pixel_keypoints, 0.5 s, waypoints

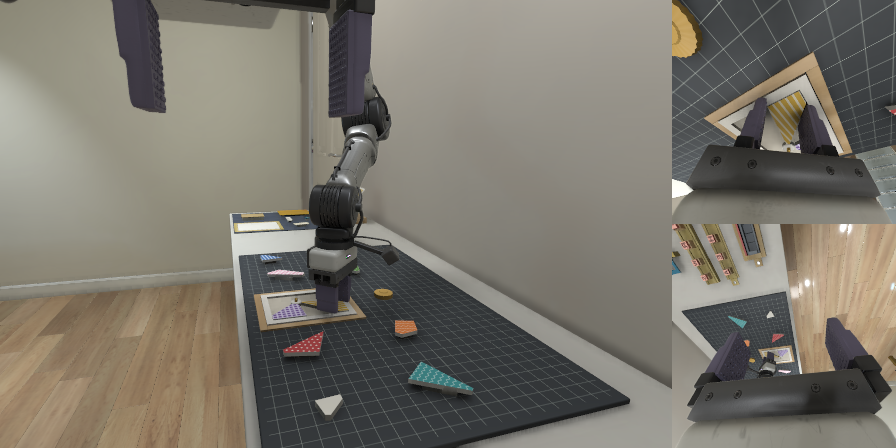R -45 -73 205, -1 97 22, -96 5 -28, 94. L -4 137 684, -1 97 23, -43 20 -88, 42. Base. Camera 314, 1 -97 -22

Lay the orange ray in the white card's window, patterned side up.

R408065499 L497506496489612492505592499 B500500500
